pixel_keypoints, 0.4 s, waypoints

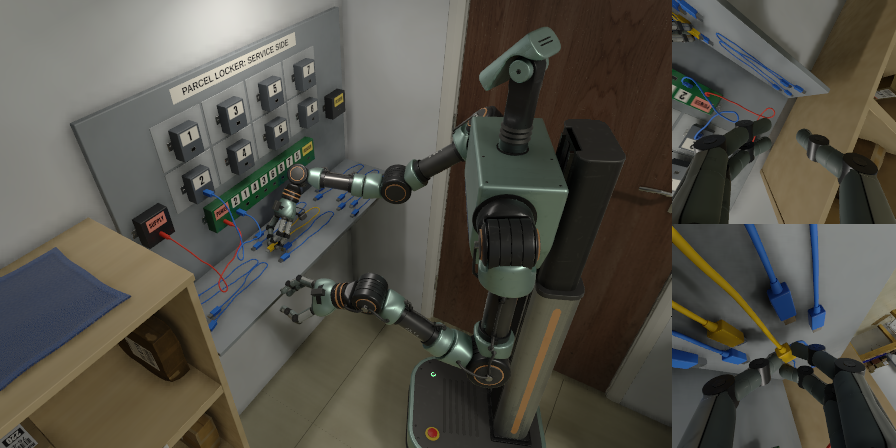R -206 60 1526, -37 93 -1, 60 23 -77, 2, tips 0 -11 143, 12 15 146, -12 2 142. L -121 189 1171, -84 15 52, -12 89 -44, 26, tips 0 22 145, 12 -22 147, -12 -21 146. Base. Camera 1849, -5 -78 -62

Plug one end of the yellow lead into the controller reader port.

R458477490442529483444530489t500511496i500482493m500498500 L491607500t500500500i500500500m500500500 B500500500
